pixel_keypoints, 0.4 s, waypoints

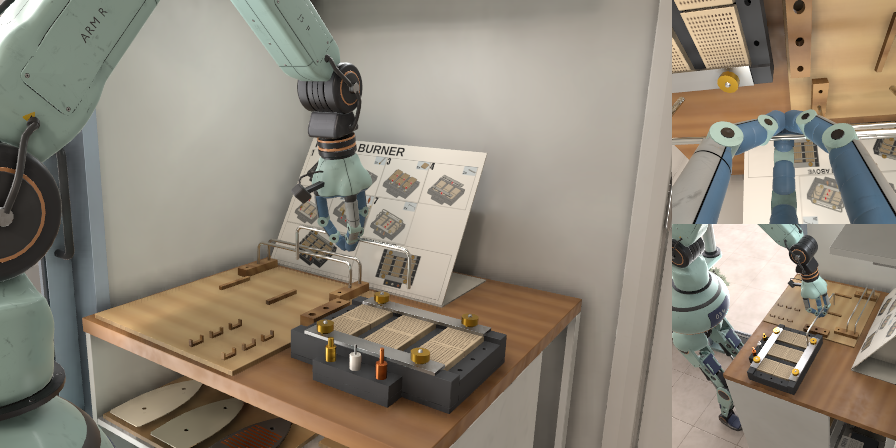R 21 28 1014, 12 92 39, -31 -33 89, 0, tips 0 -6 147, 5 4 148, -6 3 147. Base. Camera 405, 2 -97 -24

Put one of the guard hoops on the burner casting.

R561451393572568395565559402t500512493i483490489m515492490 B500500500
